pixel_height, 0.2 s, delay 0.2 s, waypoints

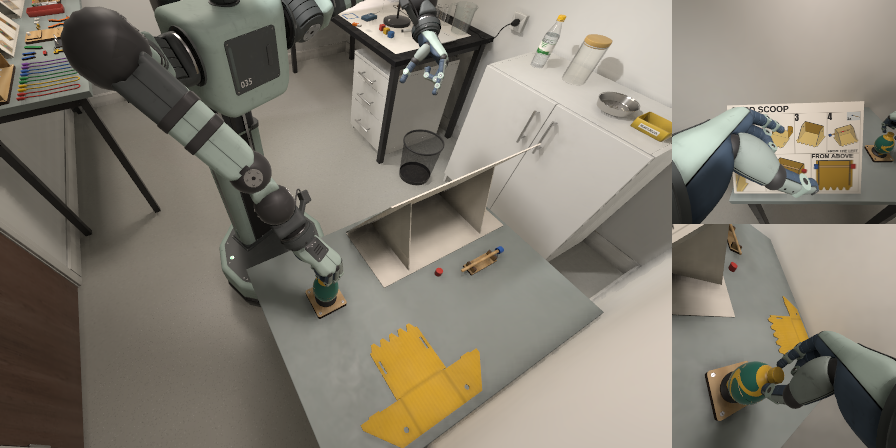R -11 578 315, -1 100 -1, 86 1 -51, 15, tips 13 20 105, 13 58 105, 5 37 62, -9 34 56. L 200 357 691, -44 70 -56, -78 0 62, 48, tips 12 2 105, 12 -81 105, 5 -36 62, -9 -33 55. Base. Camera 701, 1 79 62, 100 -2 0

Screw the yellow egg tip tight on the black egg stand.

R325274123499499500493t500507499i500495499m500500500r500500500 L419083344500500500501t500500500i500500500m500500500r500500498 B500500499
